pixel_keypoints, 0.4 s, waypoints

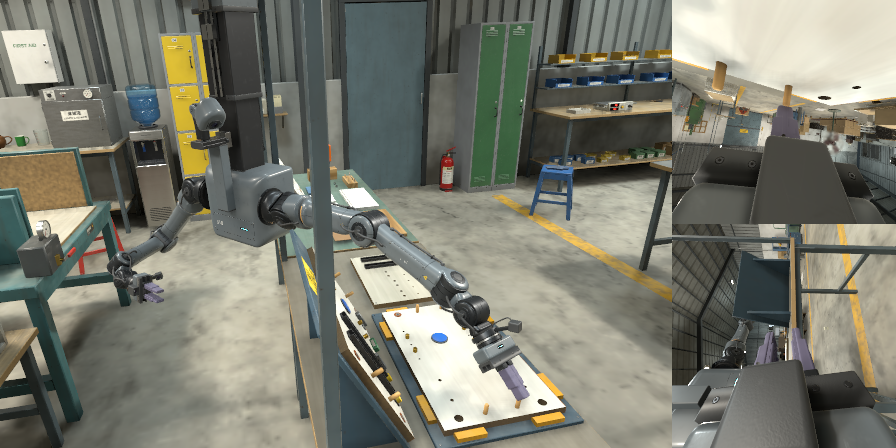R -613 247 1533, 80 19 -57, -8 97 21, 24. L 421 386 1012, 43 82 -38, 85 -23 47, 0. Base. Camera 821, -4 -93 -37

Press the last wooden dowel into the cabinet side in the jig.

R303591501 L649684517678754523673759523 B500500500
